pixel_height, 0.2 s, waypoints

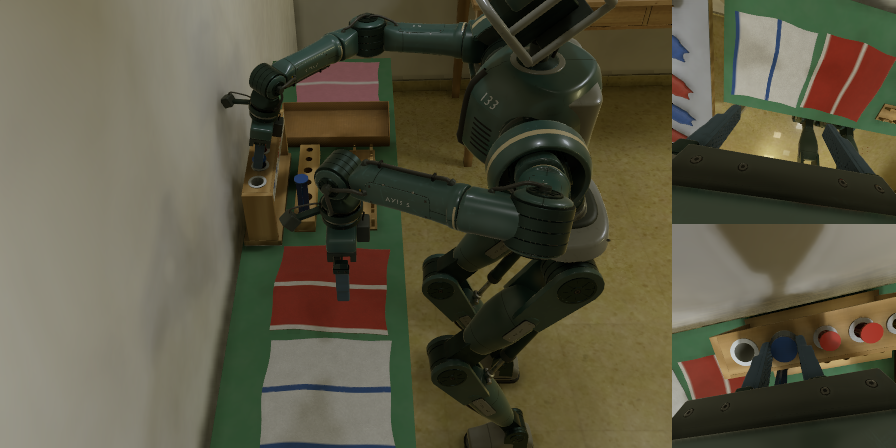R -221 1011 1276, -20 98 0, 2 1 100, 32. L -23 893 817, 0 100 0, 3 0 100, 110. Base. Camera 1195, -3 69 72, 100 4 0

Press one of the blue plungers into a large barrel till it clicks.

R258156187500500500492 L343267301 B500500500
